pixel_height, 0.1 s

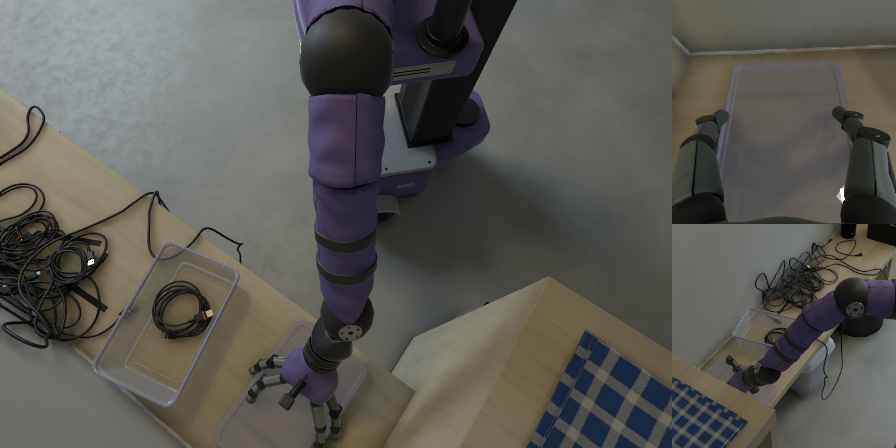R -74 770 -60, -38 73 -56, -82 2 58, 117, tips 18 -70 147, 18 63 149, -18 92 135, -18 -86 139. Camera 787, 1 94 35, 100 -1 0

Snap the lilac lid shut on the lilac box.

R287410013501500501509t500489496i500518494m500486510r500507505
